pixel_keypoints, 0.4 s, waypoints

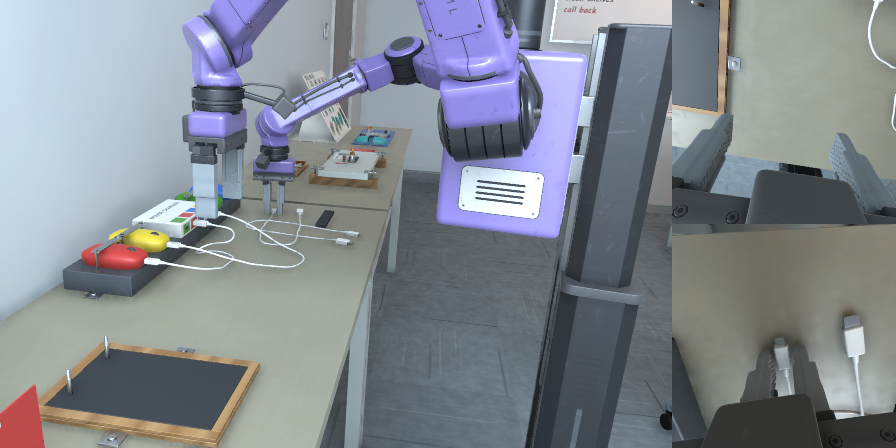R -150 -38 1420, -4 95 30, 100 5 -1, 20. L -161 -35 818, -4 95 30, 16 -29 94, 92. Base. Camera 413, 4 -95 -30

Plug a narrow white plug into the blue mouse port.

R438397498433470498442470498 L383331500
